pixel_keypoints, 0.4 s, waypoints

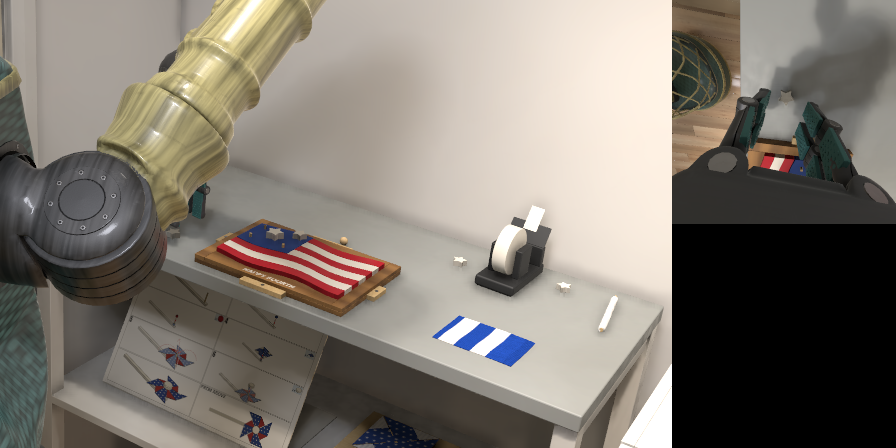R -261 -26 1796, -10 91 40, 63 -26 74, 45. Camera 782, 10 -91 -40

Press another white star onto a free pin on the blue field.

R347407508330512508358498508
